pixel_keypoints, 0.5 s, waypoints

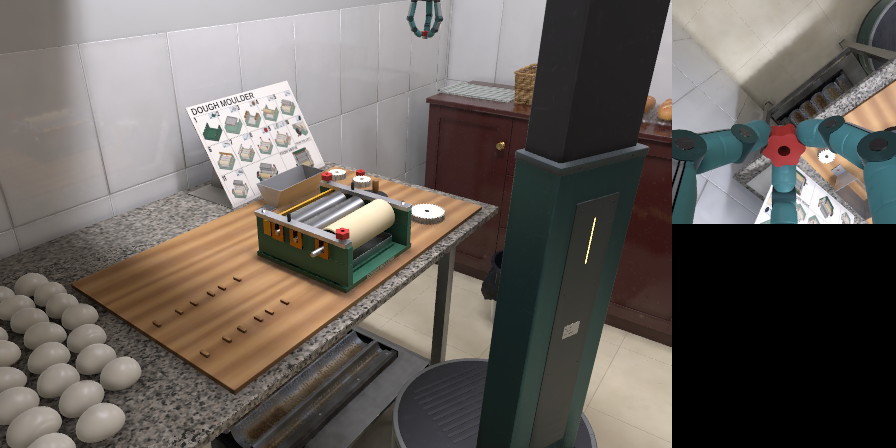R 276 -594 1715, 2 90 44, -33 42 -85, 21, tips 0 -19 151, 17 10 152, -16 9 152. Base. Camera 644, -1 -90 -44

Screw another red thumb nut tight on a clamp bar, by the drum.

R572200434571264433571266439t500512494i486490492m515492492 B500500500
